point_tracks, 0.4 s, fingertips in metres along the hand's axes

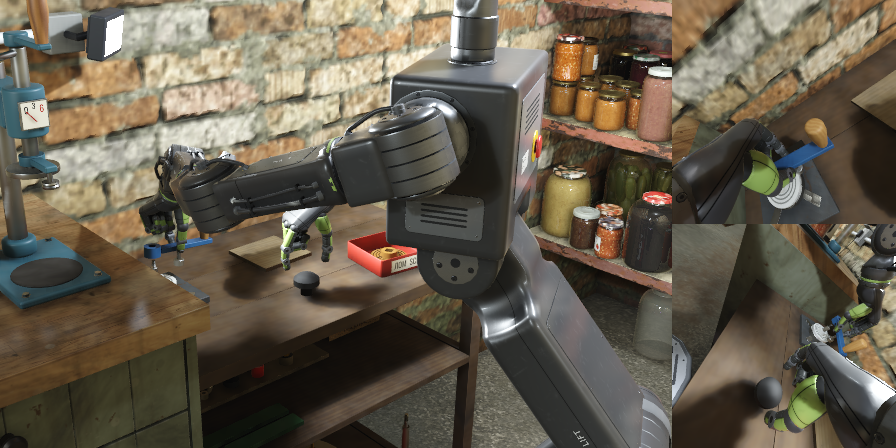R -58 71 1652, 0 93 37, -88 17 -43, 46, tips 15 5 124, 15 88 125, 6 43 75, -10 40 66, -22 39 59. L -310 38 1632, 6 90 43, 65 29 -70, 6, tips 15 -32 124, 15 -62 125, 7 -45 63, -10 -43 56, -22 -42 51. Base. Camera 750, 1 -93 -37
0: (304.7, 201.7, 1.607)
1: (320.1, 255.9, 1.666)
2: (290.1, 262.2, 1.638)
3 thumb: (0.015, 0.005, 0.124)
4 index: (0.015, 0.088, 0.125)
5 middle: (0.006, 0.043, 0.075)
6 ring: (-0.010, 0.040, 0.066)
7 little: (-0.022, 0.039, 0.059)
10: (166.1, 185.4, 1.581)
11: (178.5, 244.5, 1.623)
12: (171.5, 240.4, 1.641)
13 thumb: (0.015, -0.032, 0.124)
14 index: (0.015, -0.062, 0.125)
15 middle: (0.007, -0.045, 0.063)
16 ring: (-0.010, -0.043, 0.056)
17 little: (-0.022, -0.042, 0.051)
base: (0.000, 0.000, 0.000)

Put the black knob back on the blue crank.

0: (304.6, 201.8, 1.607)
1: (320.2, 255.9, 1.666)
2: (290.0, 262.2, 1.638)
4 index: (0.015, 0.089, 0.125)
6 ring: (-0.010, 0.039, 0.066)
7 little: (-0.021, 0.039, 0.059)
10: (167.8, 193.1, 1.588)
11: (178.6, 251.4, 1.632)
12: (173.3, 248.1, 1.646)
13 thumb: (0.020, -0.069, 0.105)
14 index: (0.025, -0.018, 0.098)
16 ring: (-0.011, -0.043, 0.055)
17 little: (-0.021, -0.041, 0.051)
